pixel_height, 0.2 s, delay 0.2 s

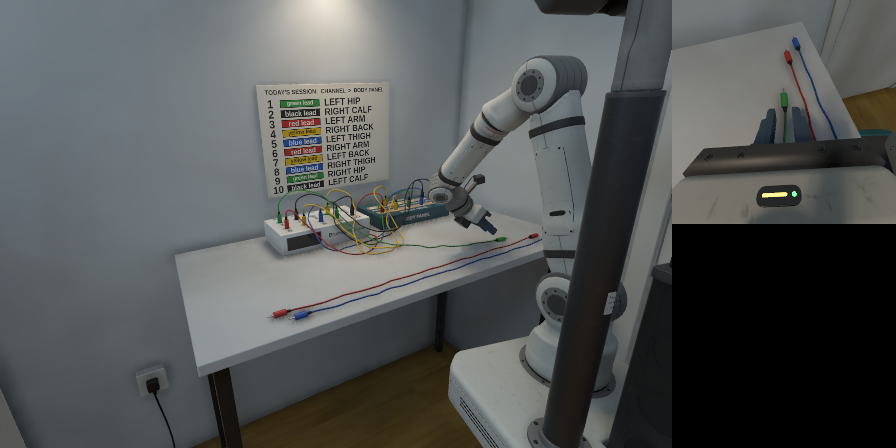R 445 377 1003, 73 65 22, 29 -1 -96, 23. Base. Camera 427, -1 32 95, 100 4 0

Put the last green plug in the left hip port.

R495232031500499500500 B500500500
